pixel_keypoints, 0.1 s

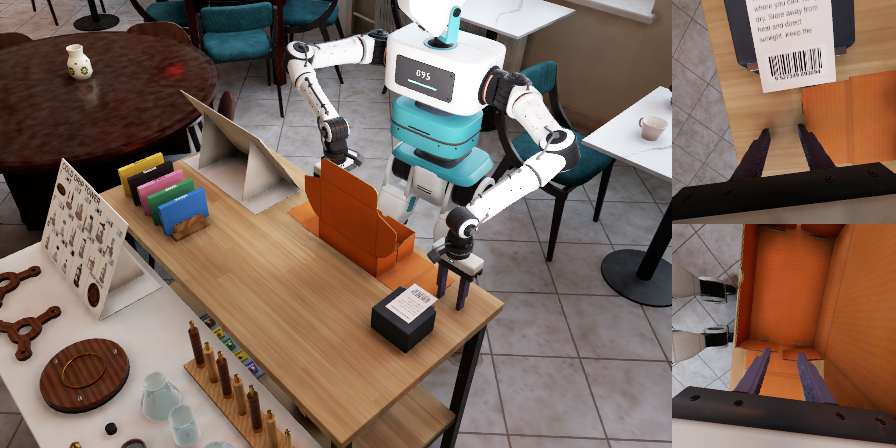R -2 -56 1718, 0 77 63, -72 43 -54, 49. L 305 200 1523, 1 79 62, -69 -44 58, 51. Base. Camera 1943, 1 -77 -64

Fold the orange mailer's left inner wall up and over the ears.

R499425504508466506489483503 L615558504598597505622619502 B500500500
